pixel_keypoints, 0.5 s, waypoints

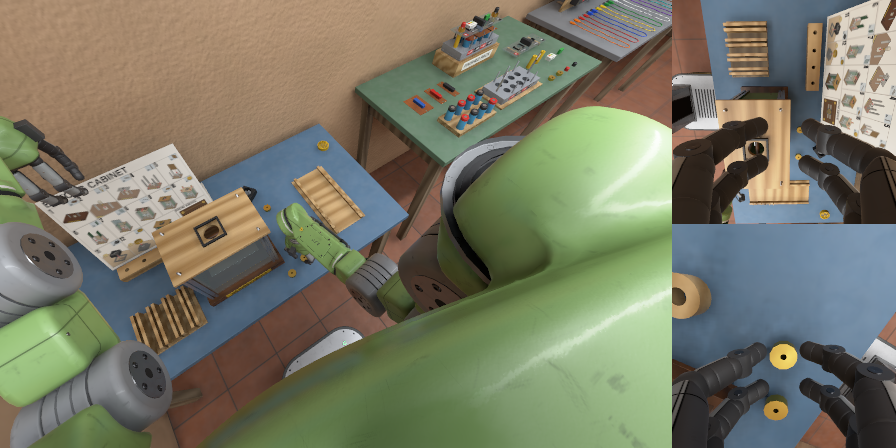R -117 109 945, 0 48 88, 90 38 -20, 27, tips 18 -22 147, 18 22 147, -18 22 147, -18 -22 147. L -528 -74 518, 0 47 88, -55 -74 39, 28, tips 19 22 146, 18 -22 147, -18 -22 147, -18 22 147. Base. Camera 1671, 0 -47 -88

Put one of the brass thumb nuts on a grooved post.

R464529531463546527471552529t500507500i500494500m500494500r500506500 L165374500t500500500i500500500m500500500r500500500 B500500500
